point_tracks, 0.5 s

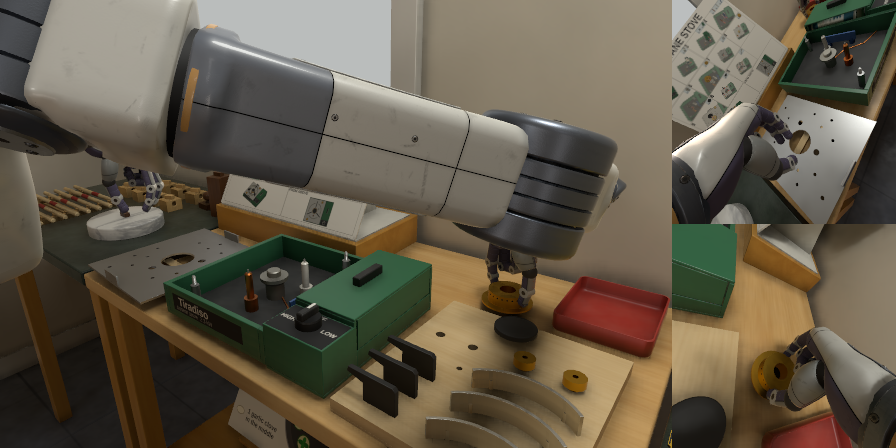R 282 106 770, 3 94 34, -35 -31 89, 33, tips 15 13 124, 15 79 125, 7 44 68, -10 40 61, -21 40 55. L -374 -36 878, 4 94 34, -97 12 -22, 24, tips 15 -27 124, 24 -66 125, 7 -67 125, -10 -40 66, -21 -39 59. Base. Camera 1186, -3 -94 -34
0: (514.5, 218.8, 0.730)
1: (518.9, 295.2, 0.747)
2: (497.0, 281.3, 0.794)
3: (0.015, 0.013, 0.124)
4: (0.015, 0.079, 0.125)
5: (0.007, 0.044, 0.068)
6: (-0.010, 0.040, 0.061)
7: (-0.021, 0.040, 0.055)
10: (122.1, 139.2, 0.837)
11: (121.7, 204.9, 0.873)
12: (146.8, 202.4, 0.883)
13: (0.015, -0.027, 0.124)
14: (0.024, -0.066, 0.125)
15: (0.007, -0.067, 0.125)
16: (-0.010, -0.040, 0.066)
17: (-0.021, -0.039, 0.059)
base: (0.000, 0.000, 0.000)

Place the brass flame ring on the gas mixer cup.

0: (484.4, 153.9, 0.699)
1: (486.7, 233.6, 0.723)
2: (471.4, 225.7, 0.757)
3: (0.016, 0.034, 0.121)
4: (0.017, 0.059, 0.122)
5: (0.007, 0.044, 0.064)
6: (-0.010, 0.041, 0.058)
7: (-0.021, 0.040, 0.053)
10: (121.6, 139.1, 0.837)
11: (121.2, 204.9, 0.873)
12: (146.4, 202.3, 0.882)
13: (0.015, -0.027, 0.125)
14: (0.024, -0.066, 0.126)
